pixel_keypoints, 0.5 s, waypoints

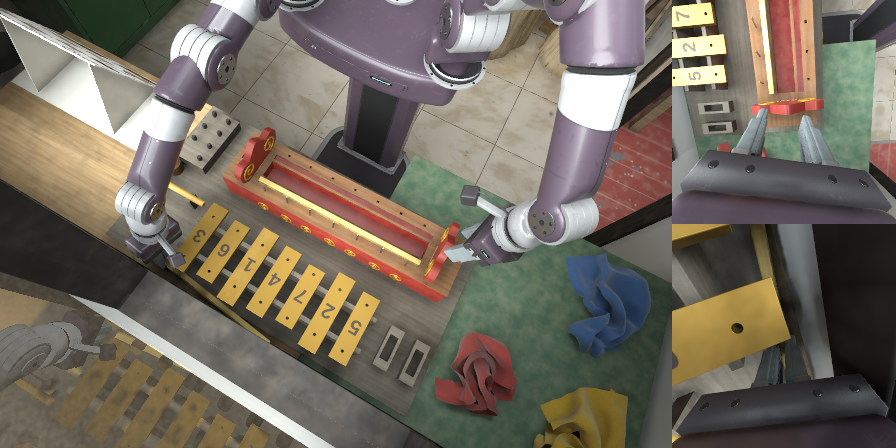R -387 77 882, -19 52 83, -56 64 -52, 11. L 232 38 726, -29 21 93, 69 -63 35, 45. Base. Camera 1675, 5 -35 -93

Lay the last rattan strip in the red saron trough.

R292484489308522487301532493 L669511500 B500500500
